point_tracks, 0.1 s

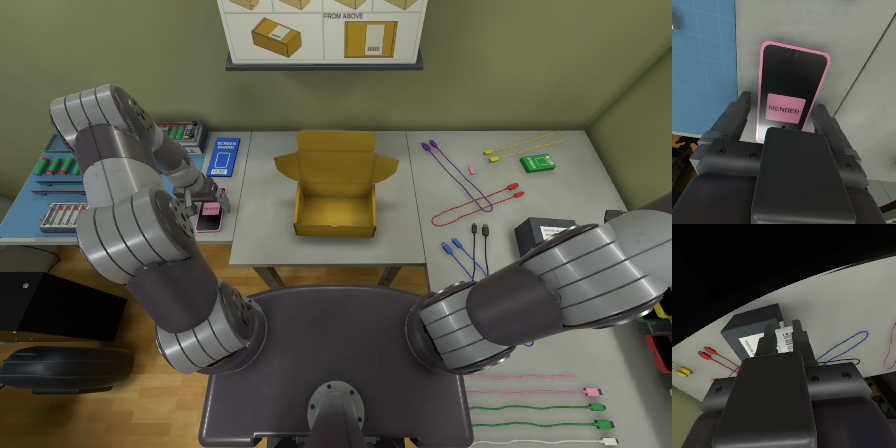R 619 74 652, 0 46 89, -16 88 -45, 25. L -372 -47 839, 0 45 89, 100 -3 1, 90. Base. Head 0 63. Camera 1539, 0 -45 -89
0: (656.4, 232.8, 0.546)
1: (601.3, 246.2, 0.662)
2: (606.5, 264.2, 0.642)
10: (191.1, 184.0, 0.732)
11: (228.2, 206.6, 0.840)
12: (190.9, 207.7, 0.838)
base: (0.000, 0.000, 0.000)
head: (0.002, 1.100)

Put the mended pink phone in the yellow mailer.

0: (656.1, 232.5, 0.546)
1: (601.2, 245.9, 0.662)
2: (606.3, 263.9, 0.642)
10: (191.4, 184.1, 0.732)
11: (224.5, 206.8, 0.840)
12: (195.0, 207.7, 0.839)
head: (0.004, 1.098)
